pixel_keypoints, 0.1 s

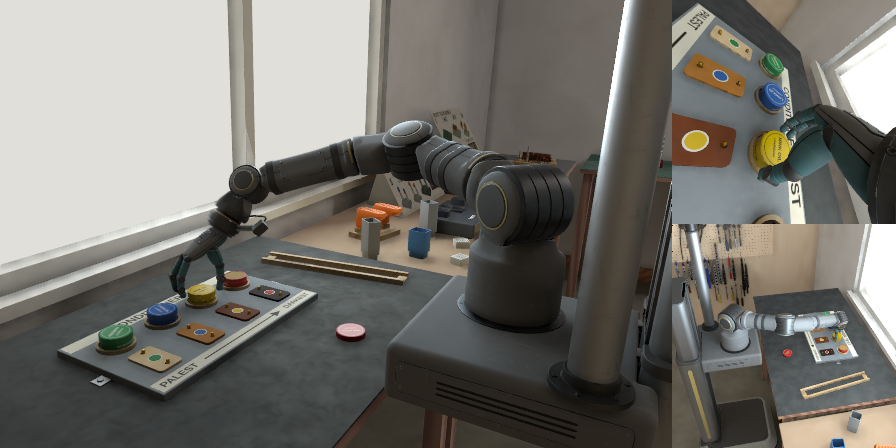R -255 121 1026, -2 96 28, -87 12 -48, 58, tips 13 4 104, 18 74 106, 3 74 105. Base. Camera 453, 2 -96 -28

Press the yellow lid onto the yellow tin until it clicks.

R362492497386579498342589496i500499500m500500500 B500500500
